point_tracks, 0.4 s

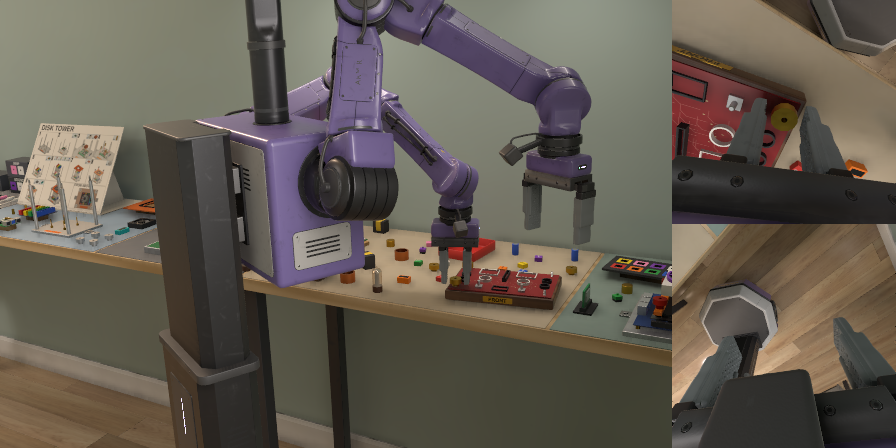R 354 7 1193, 5 96 28, 51 21 -83, 94. L 251 111 1556, 5 96 28, -97 -1 23, 35. Base. Camera 600, -5 -96 -28
0: (557.5, 153.8, 1.160)
1: (529.6, 220.0, 1.240)
2: (583.3, 235.4, 1.145)
10: (454.3, 220.9, 1.522)
11: (441.4, 275.5, 1.562)
12: (468.0, 276.4, 1.550)
base: (0.000, 0.000, 0.000)

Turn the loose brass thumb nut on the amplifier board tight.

0: (557.3, 153.7, 1.160)
1: (529.4, 219.9, 1.241)
2: (583.1, 235.3, 1.146)
10: (454.4, 220.9, 1.522)
11: (452.1, 274.5, 1.564)
12: (457.5, 277.3, 1.547)
